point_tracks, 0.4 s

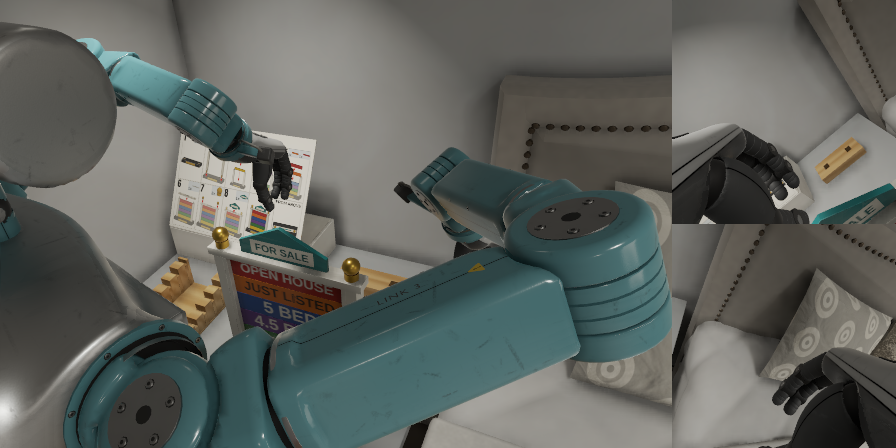R 211 93 769, -5 86 51, 90 -18 40, 42, tips 15 18 124, 24 75 125, 6 76 125. L -102 -44 847, 9 80 59, -37 58 -73, 20, tips 15 -29 125, 24 -65 125, 6 -64 125. Base. Camera 1613, -6 -83 -55
0: (492.2, 215.7, 0.708)
1: (459.0, 289.7, 0.756)
2: (491.6, 280.1, 0.781)
3: (0.015, 0.018, 0.124)
4: (0.024, 0.075, 0.125)
5: (0.006, 0.076, 0.125)
10: (260.8, 130.7, 0.776)
11: (267.8, 203.2, 0.832)
12: (278.8, 190.2, 0.861)
13: (0.015, -0.029, 0.125)
14: (0.024, -0.065, 0.125)
15: (0.006, -0.064, 0.125)
base: (0.000, 0.000, 0.000)

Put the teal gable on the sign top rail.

0: (492.5, 215.2, 0.707)
1: (459.3, 289.3, 0.756)
2: (492.0, 279.6, 0.781)
5: (0.006, 0.075, 0.125)
10: (260.6, 126.0, 0.770)
11: (267.7, 199.3, 0.826)
12: (278.8, 186.4, 0.855)
13: (0.015, -0.030, 0.125)
